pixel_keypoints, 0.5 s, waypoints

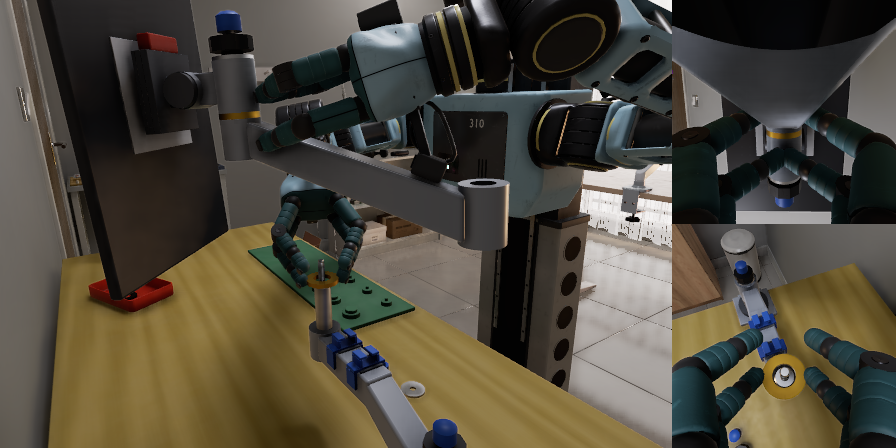R -16 50 517, 14 85 -51, -99 8 -14, 31, tips 19 -24 131, 19 23 131, -19 24 131, -19 -25 131. L -53 -91 376, -92 25 30, -24 26 -94, 25, tips 20 20 129, 19 -21 131, -19 -5 124, -19 5 124. Base. Camera 1180, -4 -96 -27

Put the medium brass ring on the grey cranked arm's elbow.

R475447505509568506463575505t500500500i500500500m500487497r500513497 L577259502431330520445328483t499472486i500543472m500522485r500476483 B500500500
